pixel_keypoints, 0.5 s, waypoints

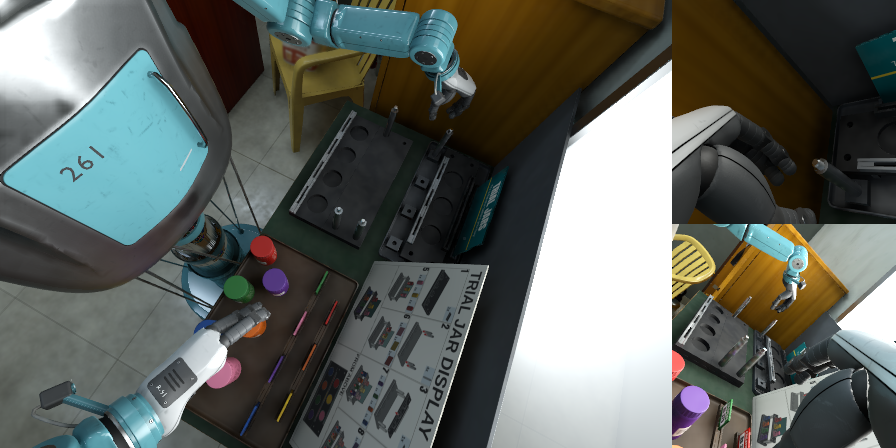R -156 171 448, 17 11 98, 69 -73 -3, 96, tips 15 -12 123, 21 106 124, 4 106 125. L 258 -265 723, -9 35 93, -96 22 -17, 34, tips 15 -22 124, 21 -71 125, 4 -71 125. Base. Camera 1578, 7 -35 -93

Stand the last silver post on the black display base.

R340712500 L645292519607353515629347516t500500500i500500500m500500500
